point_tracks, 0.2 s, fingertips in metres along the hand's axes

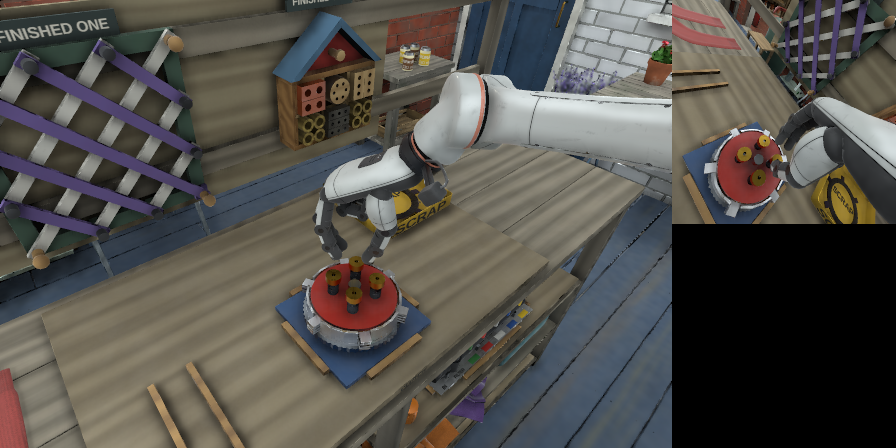R 29 43 679, -2 78 62, -92 -26 30, 30, tips 21 41 176, 33 92 178, 9 92 178, -14 57 94, -31 56 84. Base. Camera 614, 3 -78 -63
0: (356.2, 188.4, 0.604)
1: (366.5, 253.2, 0.672)
2: (338.3, 244.7, 0.687)
3 thumb: (0.021, 0.041, 0.176)
4 index: (0.033, 0.092, 0.178)
5 middle: (0.009, 0.092, 0.178)
6 ring: (-0.014, 0.057, 0.094)
7 little: (-0.031, 0.056, 0.084)
base: (0.000, 0.000, 0.000)

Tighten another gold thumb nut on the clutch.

0: (360.4, 189.7, 0.612)
1: (370.7, 251.8, 0.684)
2: (341.0, 247.5, 0.690)
5 middle: (0.009, 0.093, 0.177)
6 ring: (-0.014, 0.058, 0.093)
7 little: (-0.030, 0.056, 0.084)
